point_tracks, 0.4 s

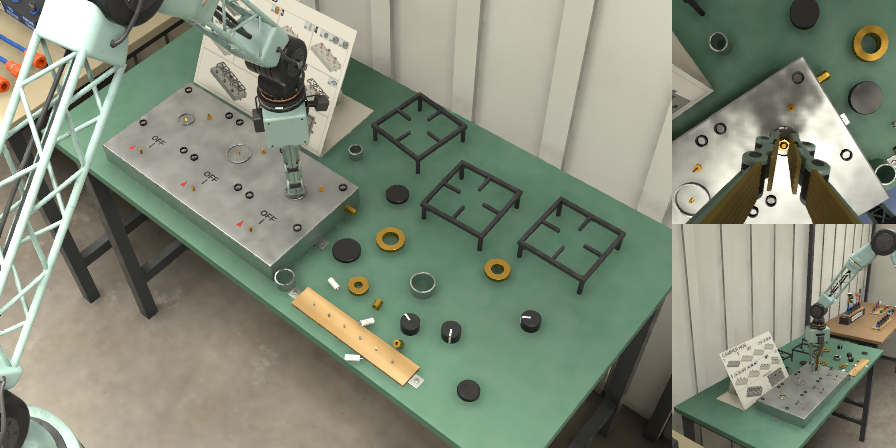R -85 -88 1817, 7 63 77, 12 77 -63, 13. Camera 1435, -6 -63 -78
0: (287.9, 140.3, 1.724)
1: (293.4, 175.0, 1.828)
2: (294.9, 186.7, 1.807)

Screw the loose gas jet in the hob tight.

0: (287.9, 140.3, 1.724)
1: (296.4, 177.5, 1.823)
2: (291.7, 184.1, 1.812)
